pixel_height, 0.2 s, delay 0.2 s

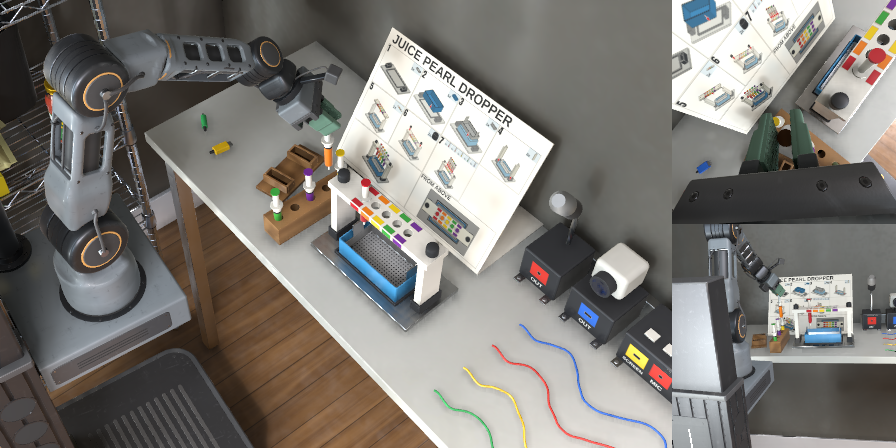R -11 1232 1228, 67 74 -4, -7 1 -100, 16. Base. Camera 1471, 0 78 62, 100 0 0

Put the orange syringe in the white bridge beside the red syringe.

R357106310500535501484 B500500500
